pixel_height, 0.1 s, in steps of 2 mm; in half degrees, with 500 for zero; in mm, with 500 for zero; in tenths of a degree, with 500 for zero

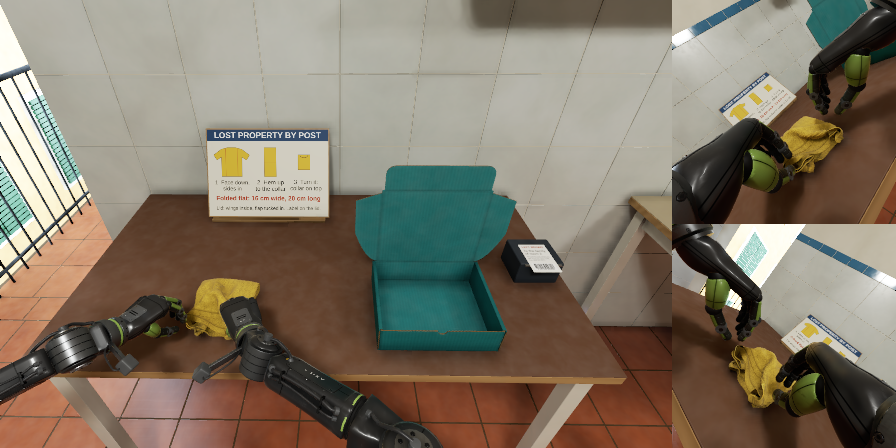R -243 692 548, -26 84 47, -41 -54 74, 9, tips 16 35 124, 21 59 125, 4 59 125, -13 59 122, -27 61 109. L -372 693 547, 22 89 41, -42 46 -78, 9, tips 16 -35 124, 21 -58 125, 4 -60 125, -13 -59 122, -28 -61 109. Base. Camera 1572, 0 60 80, 100 1 0

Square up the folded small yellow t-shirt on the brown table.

R231317446497496498494t499503500i500496500m500495500r500494500l500495500 L177319445492501505495t499497500i500504500m500504500r500506500l500505500 B500500500
